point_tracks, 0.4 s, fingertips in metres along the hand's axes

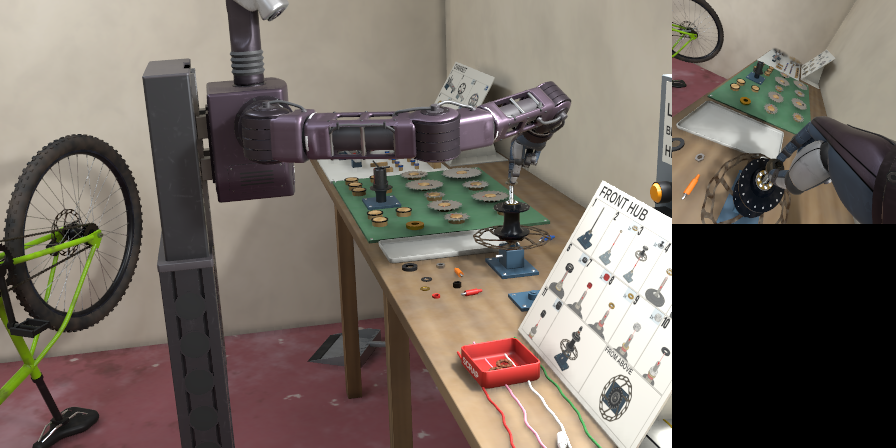R 363 -97 1786, -18 93 31, 5 -31 95, 4, tips 13 26 104, 13 50 106, 5 37 56, -9 35 49, -18 34 45. Base. Camera 673, -6 -95 -30
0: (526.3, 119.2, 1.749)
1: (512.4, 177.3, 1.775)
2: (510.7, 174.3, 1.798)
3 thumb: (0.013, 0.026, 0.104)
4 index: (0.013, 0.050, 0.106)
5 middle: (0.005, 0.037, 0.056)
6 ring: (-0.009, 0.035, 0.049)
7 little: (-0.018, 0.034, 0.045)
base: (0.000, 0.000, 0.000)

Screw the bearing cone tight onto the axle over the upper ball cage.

0: (526.5, 134.9, 1.758)
1: (512.6, 192.1, 1.785)
2: (511.2, 189.5, 1.804)
3 thumb: (0.013, 0.034, 0.102)
4 index: (0.014, 0.042, 0.104)
5 middle: (0.005, 0.037, 0.055)
7 little: (-0.018, 0.034, 0.044)
